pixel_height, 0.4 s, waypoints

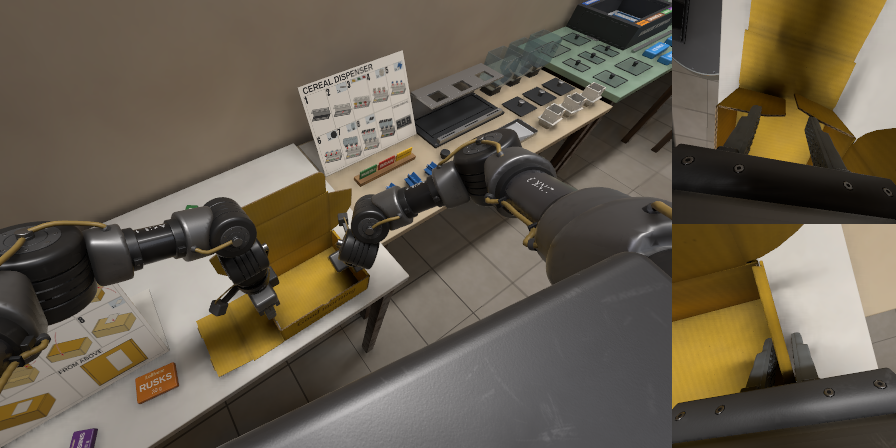R 31 771 440, -8 90 42, 86 -15 49, 20. L -167 715 285, 0 100 0, -58 0 82, 54. Base. Camera 801, 0 81 58, 100 0 0

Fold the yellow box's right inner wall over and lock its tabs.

R346258014501500500498 L264303084500500500501 B500500500
